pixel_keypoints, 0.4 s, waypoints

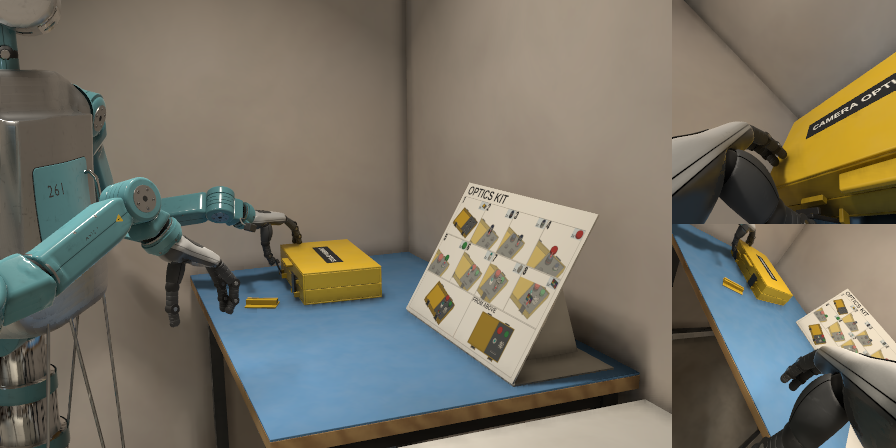R -220 142 1164, 7 98 17, 76 -16 63, 78, tips 15 0 124, 21 93 126, 4 93 125. L -130 64 1801, 32 84 45, -64 53 -55, 79, tips 15 0 124, 21 -94 125, 4 -93 125. Base. Camera 480, -3 -98 -19

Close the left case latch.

R357521500337640499391618501t500500500i500500500m500500500 L436478506436554502462529502t500498501i500500500m500499500 B500500500
